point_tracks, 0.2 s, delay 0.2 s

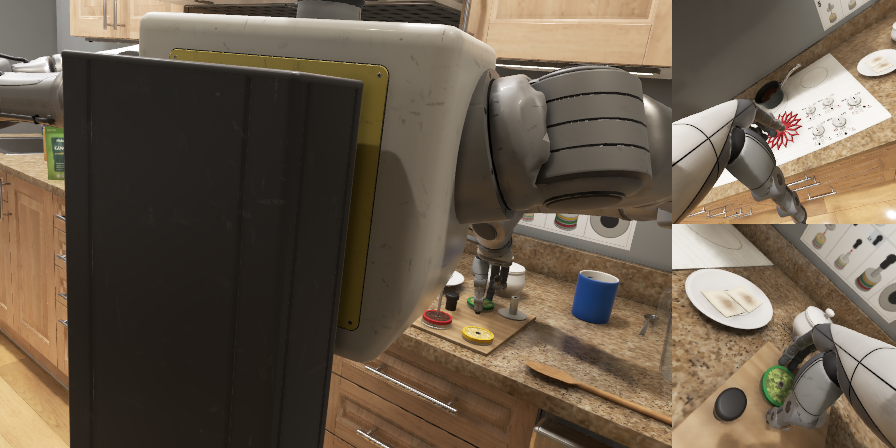R 307 161 1144, -10 96 25, 46 -18 87, 62, tips 12 11 134, 25 89 135, 7 90 135, -11 43 71. L -237 -163 1142, -10 96 24, -46 17 -87, 104, tips 9 10 133, 25 -112 135, 6 -113 135, -11 -113 131. Base. Camera 424, 10 -96 -25
0: (490.0, 245.3, 1.114)
1: (475.5, 305.4, 1.108)
2: (484.5, 293.8, 1.179)
3: (0.012, 0.011, 0.134)
4: (0.025, 0.089, 0.135)
5: (0.007, 0.090, 0.135)
6: (-0.011, 0.043, 0.071)
10: (225.6, 87.5, 1.113)
11: (202.9, 147.2, 1.088)
12: (240.6, 144.4, 1.196)
13: (0.009, 0.010, 0.133)
14: (0.025, -0.112, 0.135)
15: (0.006, -0.113, 0.135)
16: (-0.011, -0.113, 0.131)
base: (0.000, 0.000, 0.000)

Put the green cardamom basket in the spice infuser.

0: (490.0, 245.7, 1.114)
1: (477.0, 303.8, 1.120)
2: (483.1, 296.0, 1.168)
3: (0.013, 0.030, 0.133)
4: (0.025, 0.078, 0.135)
5: (0.007, 0.077, 0.134)
6: (-0.011, 0.044, 0.070)
10: (225.6, 87.5, 1.113)
11: (203.0, 147.2, 1.089)
12: (240.7, 144.5, 1.196)
